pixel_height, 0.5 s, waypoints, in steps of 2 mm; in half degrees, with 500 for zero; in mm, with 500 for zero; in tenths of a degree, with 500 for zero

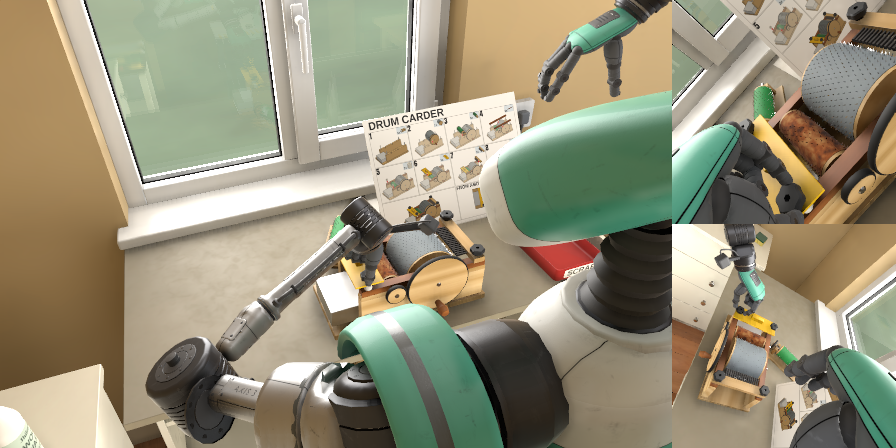R 412 374 868, -1 100 -1, -100 -1 -4, 96, tips 15 -12 123, 21 106 124, 4 106 125, -13 107 122, -28 104 102. L 28 659 736, -1 100 0, 6 0 -100, 11, tips 13 -29 125, 17 -66 125, 6 -44 70, -9 -41 62, -22 -40 57. Base. Camera 1655, -3 59 80, 100 5 0

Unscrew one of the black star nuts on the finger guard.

Rt500500500 L368272498500500500507t499505500i502495500m500500500l500500500 B500500500
